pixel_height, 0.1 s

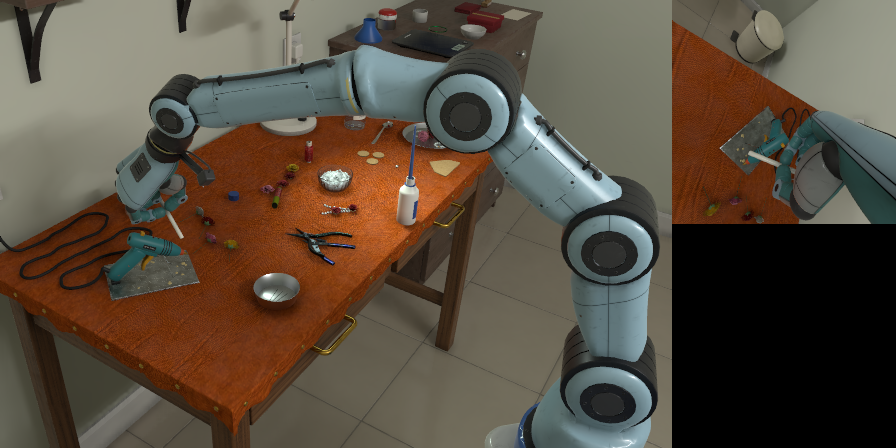R -276 658 1036, 14 79 60, -85 40 -34, 0, tips 21 44 128, 22 63 130, 8 52 81, -12 49 72, -26 48 65. Camera 803, 2 54 84, 100 -4 0

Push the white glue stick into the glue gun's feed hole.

R146212149512483493500t500503499i500497498m500500500r500500500l501500500
